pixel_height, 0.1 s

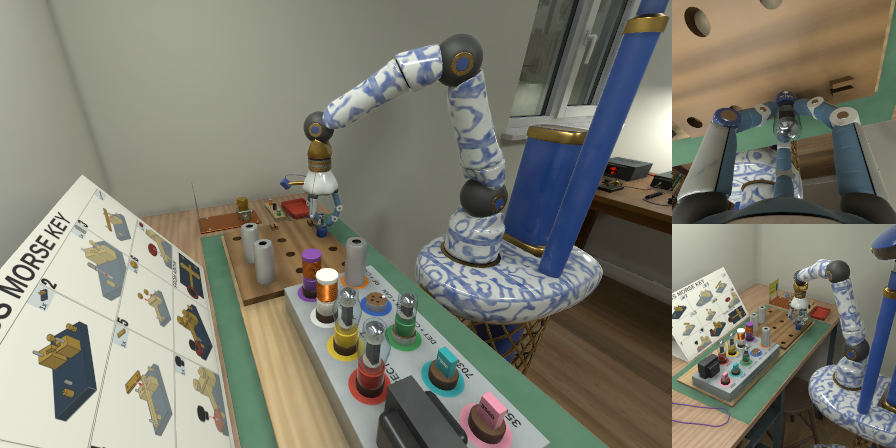R -36 362 757, 1 100 1, 36 -1 93, 22, tips 0 -16 146, 18 11 146, -18 10 146. Base. Camera 434, 1 44 90, 100 -1 0

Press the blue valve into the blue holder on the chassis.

R320220073500500500509t500534474i459476462m542476460 B500500500
